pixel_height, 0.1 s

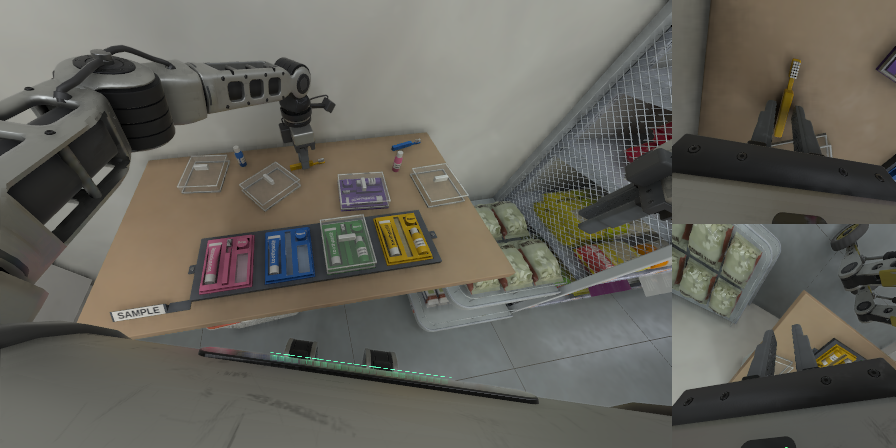R 413 297 207, -15 98 9, -53 0 -85, 21. L -89 422 490, 0 100 0, 33 0 -95, 22. Base. Head 7 56. Camera 433, 0 83 55, 100 0 0

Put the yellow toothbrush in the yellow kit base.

R591218136 L303160011500500500486 B500500500
